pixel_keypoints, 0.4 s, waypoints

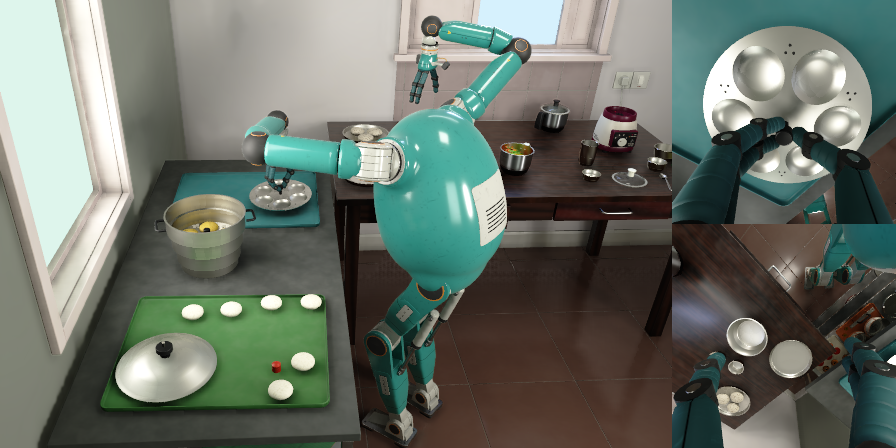R 319 -465 2216, -2 86 51, -61 39 -69, 126, tips 0 -75 146, 12 74 147, -12 74 147. L -194 -133 2145, -1 87 50, 79 -30 54, 8, tips 0 16 144, 12 -7 146, -12 -11 146. Base. Camera 1046, 2 -86 -51

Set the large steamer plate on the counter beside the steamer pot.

R591255500 L458403472461451472457453474t500478490i500517491m500519491 B500500500
